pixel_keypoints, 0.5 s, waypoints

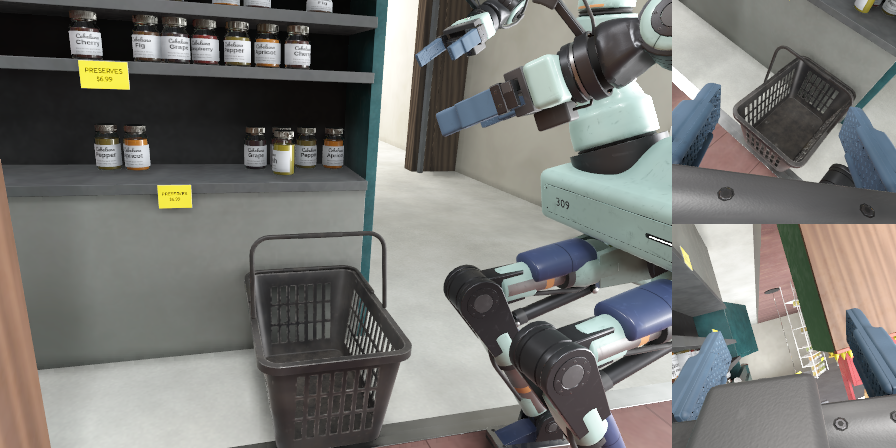R 213 -353 977, -75 60 -28, 46 17 -87, 94. L 167 -132 583, -67 21 71, 67 -24 70, 94. Camera 724, 4 -95 -30

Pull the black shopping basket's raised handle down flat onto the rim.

R637220506582267506618256507 L727310513650359510607374511
